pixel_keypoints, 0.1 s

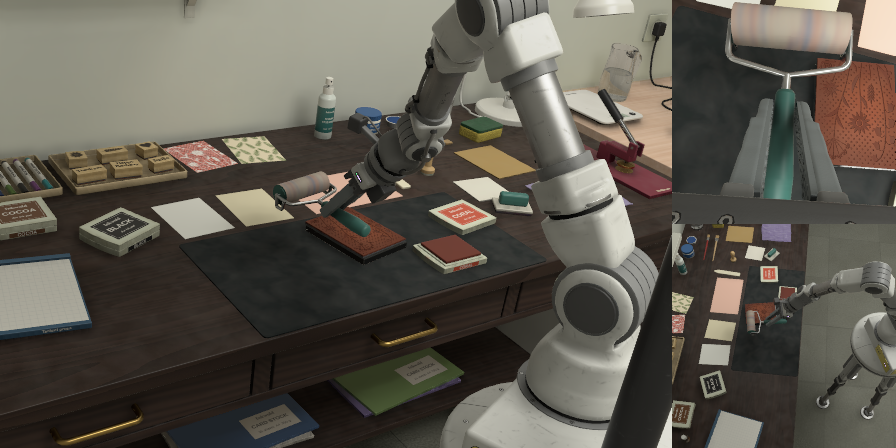R -4 -27 1533, -54 44 72, 70 -24 67, 19. Camera 791, 12 -88 -46

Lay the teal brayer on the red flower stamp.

R563425520518476524527472515
